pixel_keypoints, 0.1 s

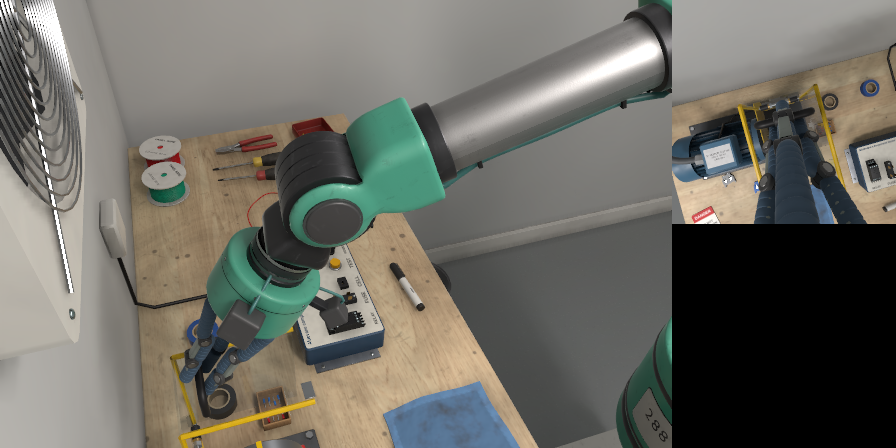R -155 173 662, -49 69 54, -64 -70 32, 17. Camera 951, 0 -73 -68

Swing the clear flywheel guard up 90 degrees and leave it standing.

R408627500379747495353695502
